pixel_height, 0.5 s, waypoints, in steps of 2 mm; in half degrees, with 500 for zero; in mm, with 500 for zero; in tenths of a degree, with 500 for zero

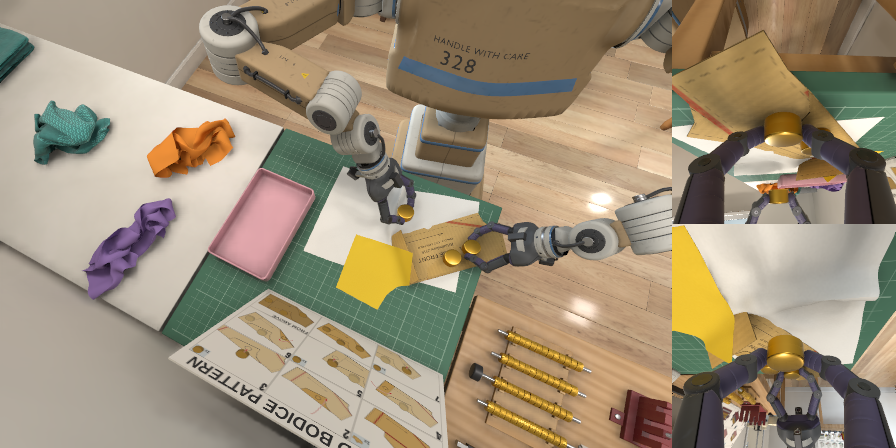R 107 670 269, 45 85 -28, 53 0 85, 28, tips 0 -21 145, 0 24 146. L 262 724 198, -59 79 17, -32 -4 -95, 28, tips 0 22 145, 0 -23 146. Base. Camera 1522, -7 94 34, 100 7 0

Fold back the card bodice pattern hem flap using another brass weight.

R390210427501499500485t500520491i500469487 L472243405500497500485t500480492i500530487 B500500500
